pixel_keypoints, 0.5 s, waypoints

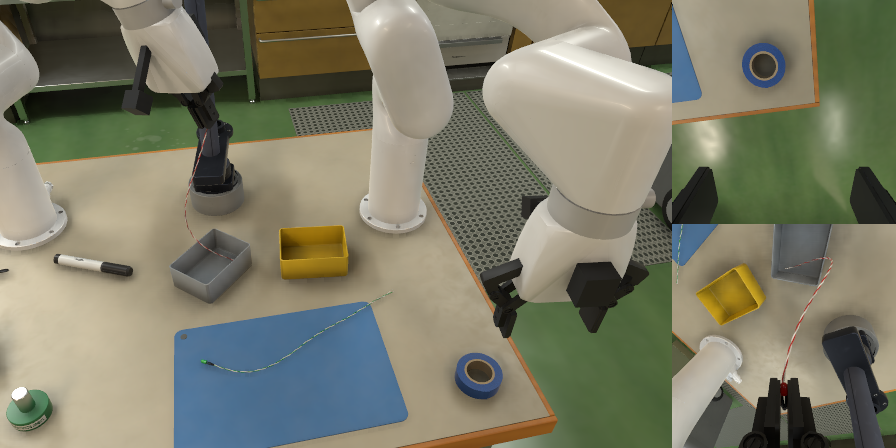R -193 -166 808, 27 66 70, -89 -10 44, 5. L 231 103 610, -1 76 65, 100 -4 7, 89. Camera 662, 1 -76 -65

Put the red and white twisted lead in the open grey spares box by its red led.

R332353562374427579362432567 L741517500
